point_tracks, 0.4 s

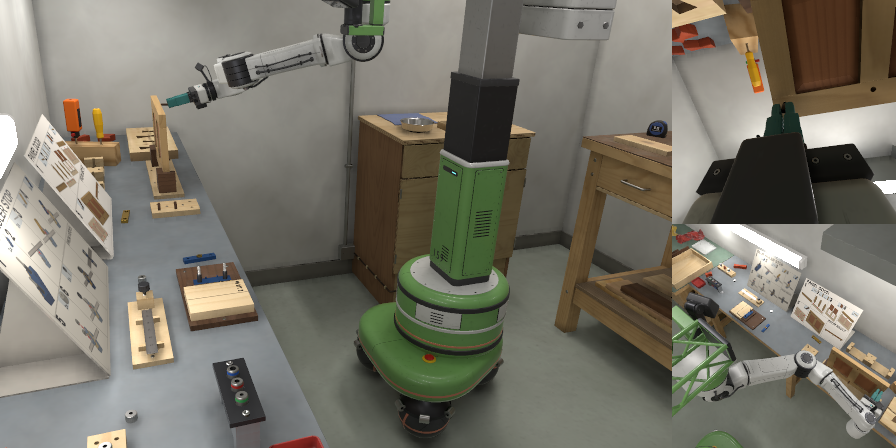R -568 -417 1994, -92 33 -22, 35 37 -86, 6. Base. Camera 622, 4 -92 -38
0: (203.6, 91.8, 2.021)
1: (169.5, 100.9, 2.006)
2: (170.3, 102.4, 1.983)
base: (0.000, 0.000, 0.000)

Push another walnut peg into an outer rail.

0: (199.5, 90.2, 2.015)
1: (165.7, 100.6, 1.998)
2: (166.3, 101.7, 1.980)
